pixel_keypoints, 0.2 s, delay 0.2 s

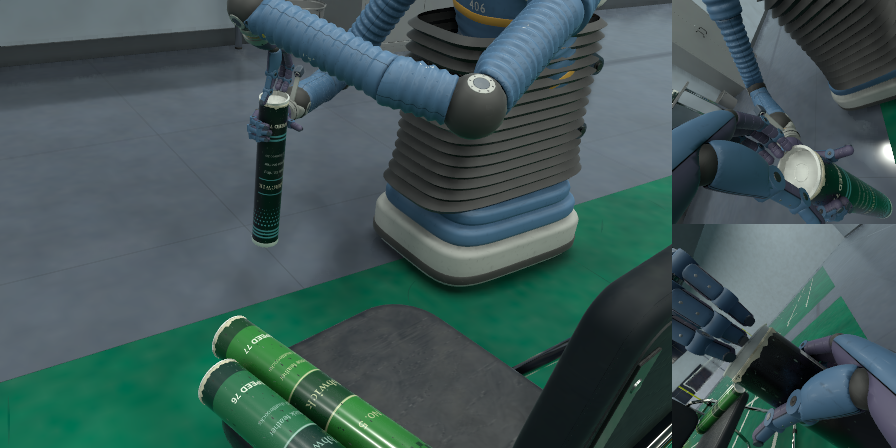R -120 -225 1530, 38 43 -82, -92 18 -34, 58, tips 9 8 145, 22 84 141, 7 79 142, -10 84 138. L -143 -295 1490, -11 82 57, -38 49 -79, 77, tips 15 4 142, 23 -88 142, 6 -88 142, -10 -87 137. Camera 1080, 7 -86 -50

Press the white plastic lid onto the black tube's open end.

R432329499460349498434354501t504523501i499479497m500495499r501496499 L439229502427316505443298497t500500500i500504500m500505501r500500500
